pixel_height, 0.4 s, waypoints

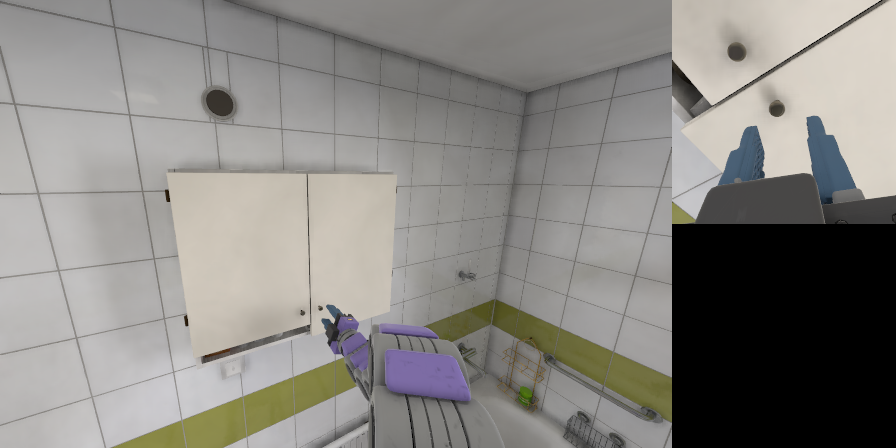R -23 434 652, -44 0 90, 32 -93 16, 38. Base. Camera 1132, 0 20 98, 100 0 0

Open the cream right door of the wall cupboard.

R325311697500500500494
